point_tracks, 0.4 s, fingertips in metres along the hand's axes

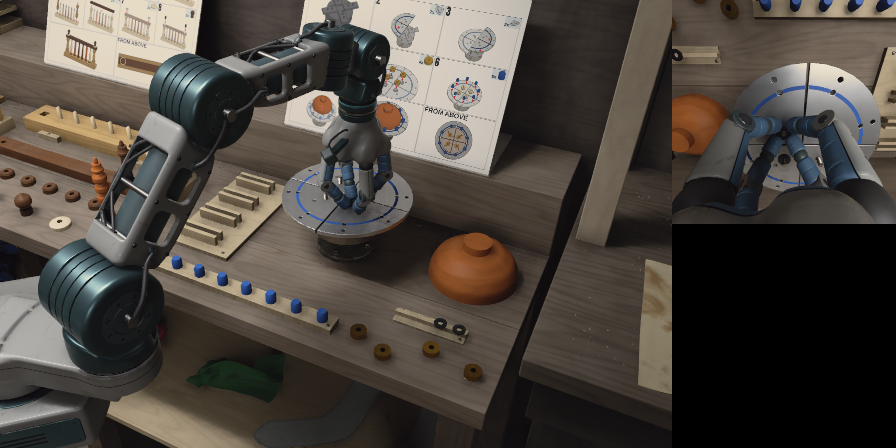R 33 -44 1155, 0 80 60, -31 -57 76, 14, tips 0 -17 157, 17 0 157, 0 16 157, -16 0 156. Base. Camera 786, 0 -80 -60
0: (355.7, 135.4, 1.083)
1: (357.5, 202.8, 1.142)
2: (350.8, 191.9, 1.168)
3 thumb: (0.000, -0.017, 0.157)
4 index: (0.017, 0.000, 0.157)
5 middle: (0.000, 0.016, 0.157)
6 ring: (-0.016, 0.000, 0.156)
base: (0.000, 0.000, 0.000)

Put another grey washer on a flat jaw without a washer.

0: (355.7, 135.3, 1.083)
1: (358.5, 204.4, 1.138)
2: (349.9, 190.3, 1.172)
3 thumb: (0.000, -0.023, 0.157)
4 index: (0.024, 0.000, 0.157)
5 middle: (0.000, 0.022, 0.157)
6 ring: (-0.022, 0.000, 0.156)
